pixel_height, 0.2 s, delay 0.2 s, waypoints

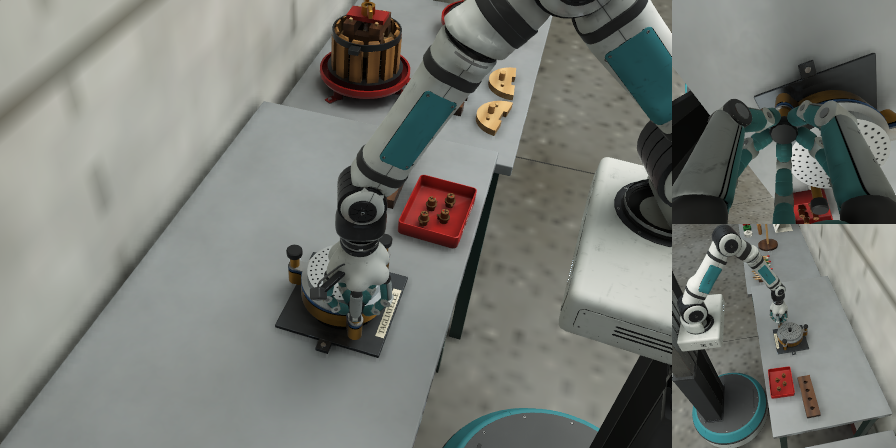R 48 900 737, 0 100 0, 7 0 100, 23, tips 0 -20 146, 19 -6 145, 12 16 146, -12 16 145, -19 -6 145. Base. Camera 1010, 1 69 72, 100 -2 0

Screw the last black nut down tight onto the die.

R355304111500599500486t500514492i482506489m487484488r511484489l518504490 B500500500
